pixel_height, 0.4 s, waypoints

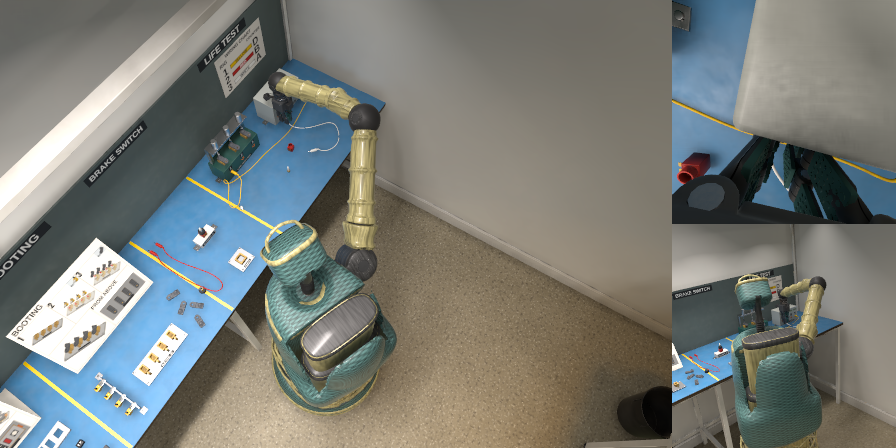R -257 1792 1395, 2 100 -1, 53 0 85, 11. Base. Camera 1847, -1 90 43, 100 1 0

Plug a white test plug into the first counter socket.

R284116061501500501489
